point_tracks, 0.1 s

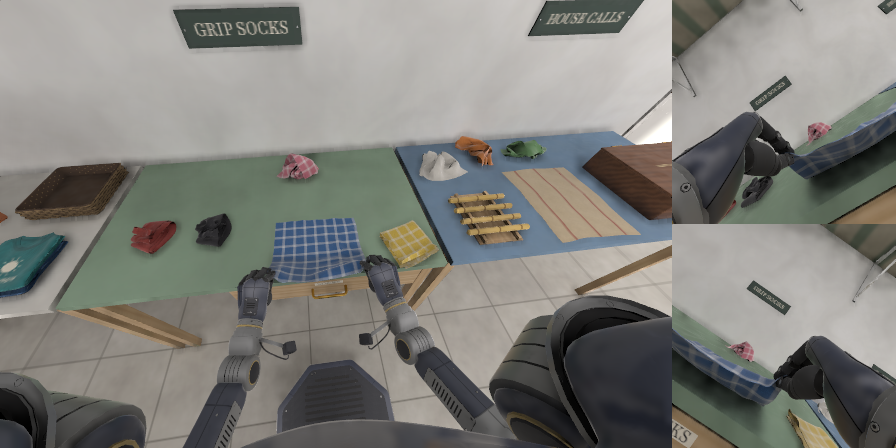R 86 119 663, -28 -27 92, -19 -92 -33, 0, tips 14 43 124, 21 50 126, 2 48 125, -13 47 122, -28 49 110. L -188 146 642, 1 -31 95, -1 95 31, 0, tips 16 -40 125, 22 -49 125, 8 -50 127, -13 -47 122, -28 -49 109. Base. Camera 1493, 0 -62 -79
0: (383.5, 284.6, 0.552)
1: (364.4, 266.2, 0.666)
2: (363.5, 260.4, 0.659)
3: (0.014, 0.043, 0.124)
4: (0.021, 0.050, 0.126)
5: (0.002, 0.048, 0.125)
6: (-0.013, 0.047, 0.122)
7: (-0.028, 0.049, 0.110)
10: (254.7, 300.8, 0.528)
11: (269.8, 277.1, 0.645)
12: (269.2, 270.9, 0.639)
13: (0.016, -0.040, 0.125)
14: (0.022, -0.049, 0.125)
15: (0.008, -0.050, 0.127)
16: (-0.013, -0.047, 0.122)
17: (-0.028, -0.049, 0.109)
base: (0.000, 0.000, 0.000)

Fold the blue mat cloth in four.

0: (383.3, 284.7, 0.552)
1: (364.4, 266.2, 0.666)
2: (363.4, 260.4, 0.660)
3: (0.019, 0.076, 0.107)
4: (0.019, 0.030, 0.116)
5: (0.005, 0.039, 0.120)
6: (-0.013, 0.048, 0.122)
7: (-0.028, 0.050, 0.110)
10: (254.7, 300.9, 0.528)
11: (269.7, 277.1, 0.645)
12: (269.2, 270.9, 0.639)
13: (0.019, -0.075, 0.107)
14: (0.019, -0.030, 0.115)
15: (0.005, -0.039, 0.121)
16: (-0.013, -0.048, 0.122)
17: (-0.027, -0.049, 0.109)
